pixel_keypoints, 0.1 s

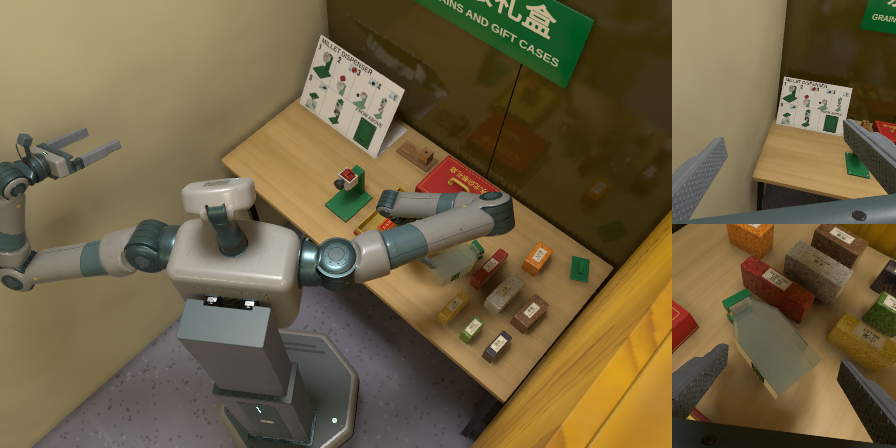R 325 77 1899, 63 53 57, -28 84 -47, 121. L -635 -227 1575, 57 -48 67, 82 30 -49, 128. Base. Camera 1848, -4 -50 -87

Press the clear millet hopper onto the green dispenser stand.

R580525503598515510603572509 L225399500281382500247363500 B500500500
